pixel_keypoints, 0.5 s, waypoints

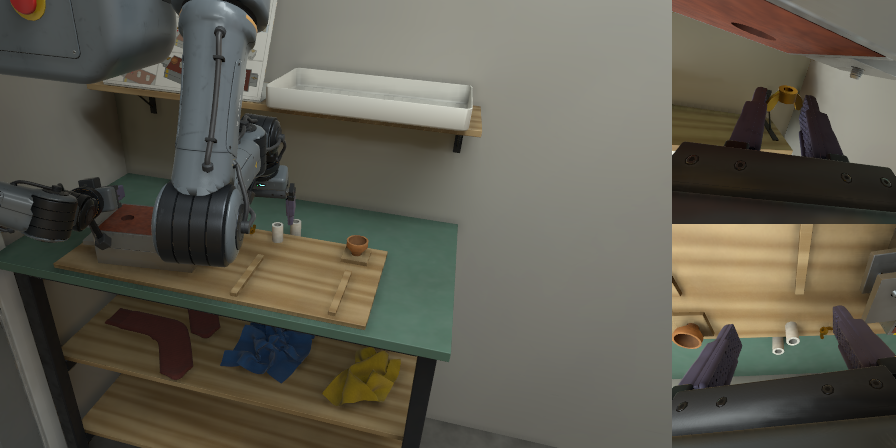R -149 -19 1055, -4 70 71, -100 -7 2, 94. L -520 -71 1135, -8 -22 97, -99 12 -6, 35. Base. Camera 651, 5 -88 -47

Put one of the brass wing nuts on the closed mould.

R426421500456488500404483500 L243487512259466509267466508 B500500500
